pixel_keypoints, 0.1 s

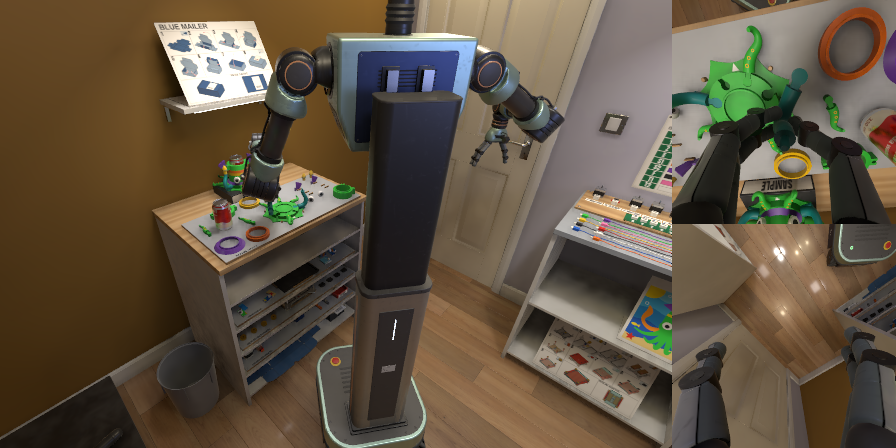R 658 -270 1450, -1 84 54, -99 8 -15, 126, tips 0 -75 146, 12 74 147, -12 74 147. L -272 -105 1371, -1 82 57, -83 31 -46, 7, tips 0 12 145, 12 -10 146, -12 -14 146. Base. Camera 1625, 1 -84 -54

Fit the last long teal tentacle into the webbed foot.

R659364500 L430421496431462498434460497t500484492i500512494m500515494 B500500500
